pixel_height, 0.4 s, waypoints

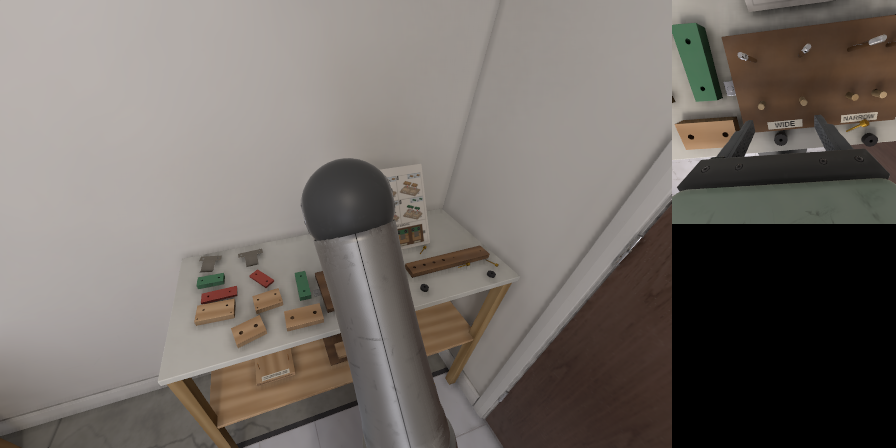R 36 618 527, -1 100 4, 96 0 29, 86. Base. Camera 677, 0 59 81, 100 0 0

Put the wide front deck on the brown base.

R302307051496501498524
